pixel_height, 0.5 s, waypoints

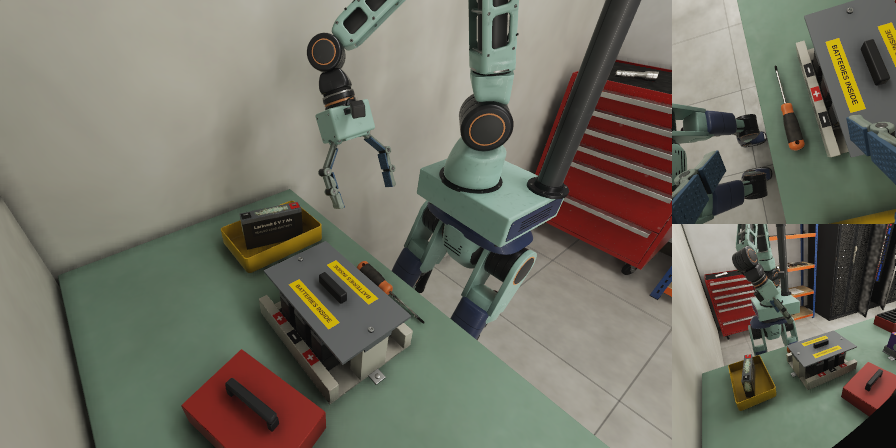R 61 419 651, 28 88 -37, -80 0 -60, 127. Base. Camera 636, 0 61 80, 100 0 0

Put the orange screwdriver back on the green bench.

R364192220500500500511 B500500500
